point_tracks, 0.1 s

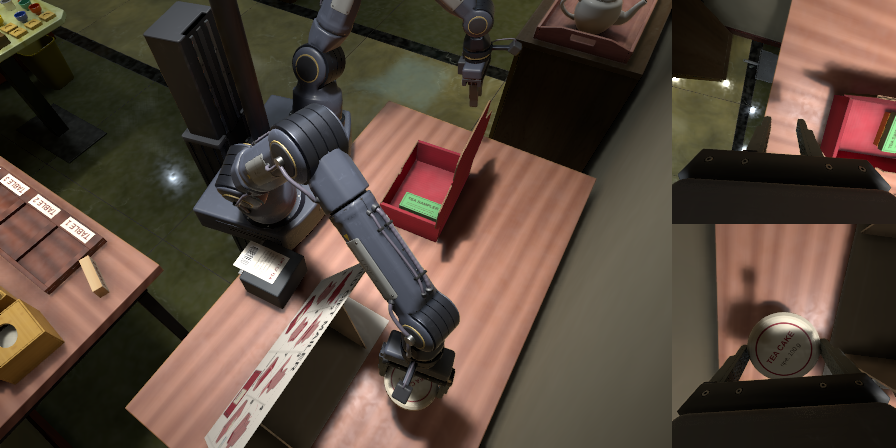R 142 291 797, 2 66 75, -92 -27 27, 99. L 380 -345 1158, 22 60 77, -41 77 -49, 36. Base. Camera 955, -7 -56 -83
0: (419.0, 350.2, 0.708)
1: (442.3, 390.7, 0.781)
2: (380.4, 367.0, 0.813)
10: (476.2, 56.1, 1.066)
11: (472.2, 102.5, 1.144)
12: (477.3, 89.5, 1.172)
base: (0.000, 0.000, 0.000)

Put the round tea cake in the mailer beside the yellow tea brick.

0: (433.9, 317.5, 0.731)
1: (455.7, 355.5, 0.809)
2: (394.9, 342.0, 0.831)
10: (476.2, 56.1, 1.066)
11: (472.3, 102.5, 1.144)
12: (477.3, 89.6, 1.172)
